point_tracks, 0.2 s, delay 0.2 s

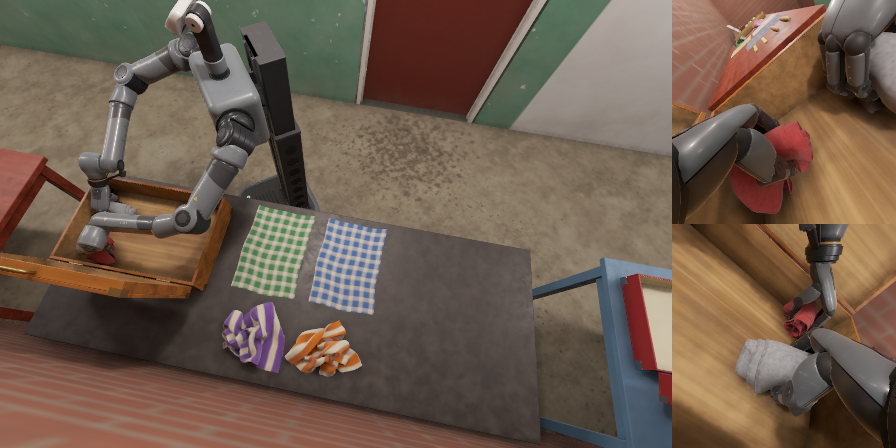R -898 -50 1297, -3 40 92, -14 90 -40, 21, tips 16 27 123, 25 63 124, 6 65 124, -14 58 121. L -913 97 1236, -2 39 92, 99 14 -3, 19, tips 17 -27 124, 25 -63 125, 6 -63 125, -13 -57 121. Base. Camera 1999, 3 -39 -92
0: (97.4, 196.8, 1.187)
1: (118.9, 206.4, 1.305)
2: (114.7, 215.2, 1.288)
3: (0.016, 0.027, 0.123)
4: (0.025, 0.063, 0.124)
5: (0.006, 0.065, 0.124)
6: (-0.014, 0.058, 0.121)
10: (80.3, 236.9, 1.126)
11: (107.2, 248.4, 1.235)
12: (97.5, 246.9, 1.237)
13: (0.017, -0.027, 0.124)
14: (0.025, -0.063, 0.125)
15: (0.006, -0.063, 0.125)
16: (-0.013, -0.057, 0.121)
base: (0.000, 0.000, 0.000)

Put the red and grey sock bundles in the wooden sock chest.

0: (98.4, 195.9, 1.192)
1: (119.7, 205.6, 1.309)
2: (115.6, 214.1, 1.293)
3: (0.016, 0.028, 0.123)
4: (0.025, 0.062, 0.124)
6: (-0.014, 0.059, 0.121)
10: (79.4, 236.9, 1.129)
11: (105.8, 248.3, 1.238)
12: (97.1, 247.1, 1.239)
13: (0.017, -0.029, 0.123)
14: (0.025, -0.061, 0.124)
15: (0.006, -0.062, 0.124)
16: (-0.014, -0.056, 0.120)
